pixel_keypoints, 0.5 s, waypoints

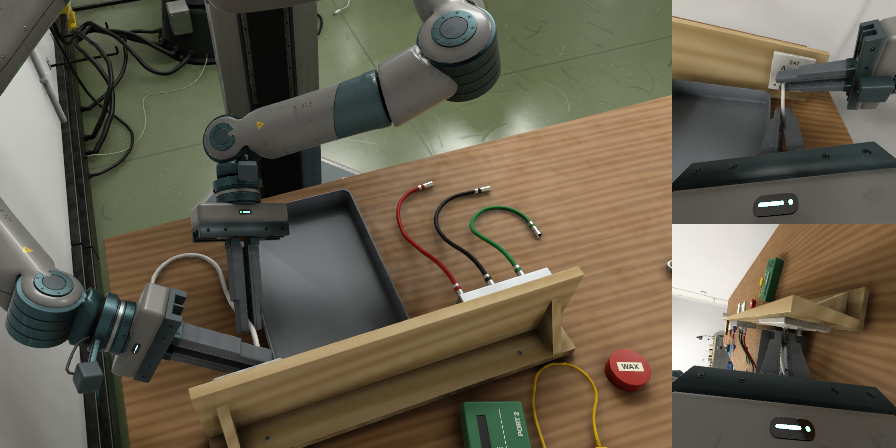R -99 176 755, 88 32 35, -47 68 56, 11. L -121 137 815, 10 98 -16, -89 2 -46, 6. Base. Camera 1578, 0 -63 -77

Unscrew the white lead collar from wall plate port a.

R339651478428697502415714493 L405520499406648501419646498 B500500500
